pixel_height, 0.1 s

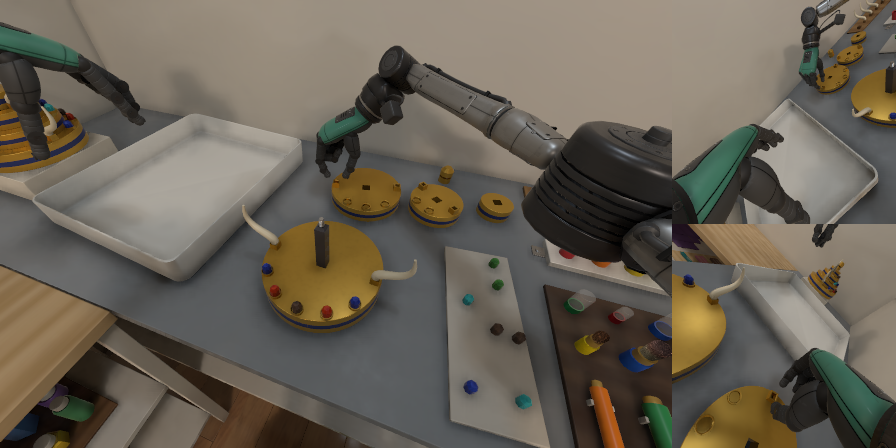R 5 341 485, 0 100 0, -100 0 9, 13, tips 15 27 124, 15 66 125, 6 44 74, -10 40 66, -21 39 60. L -326 182 346, 0 100 0, -57 0 -82, 96, tips 15 12 123, 21 -106 124, 4 -106 125, -13 -107 122, -28 -104 102. Base. Head -3 31. Camera 405, 1 72 70, 100 -1 0

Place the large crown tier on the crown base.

R335172062500500500499t500500500i500500500m500500500r499500500l500500500 L091131223 B500500500
